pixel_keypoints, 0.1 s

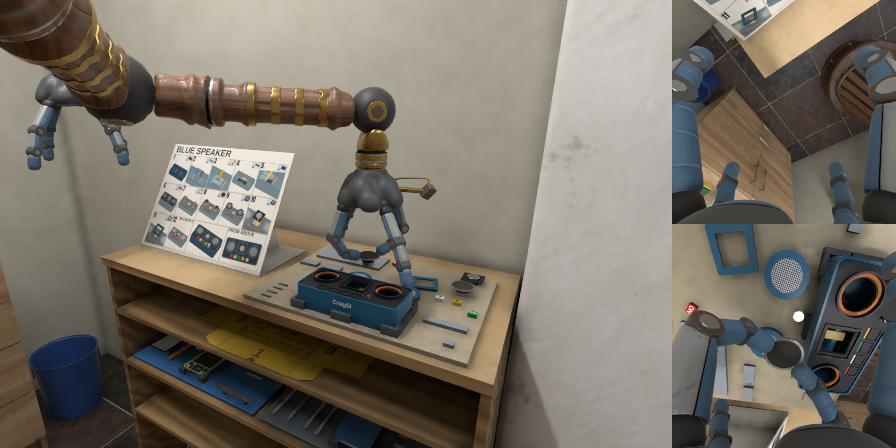R 65 66 775, 0 95 31, -91 13 -40, 38, tips 0 -29 162, 132 0 168, 0 29 163, -132 0 168. L -568 -153 867, -1 96 29, 95 10 -29, 195, tips 0 110 179, 110 0 179, 0 -110 179, -110 0 179. Camera 373, 1 -96 -29

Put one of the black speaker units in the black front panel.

R509465473517551467497556477t500502498i501500500m500496497r501500500 L239314500
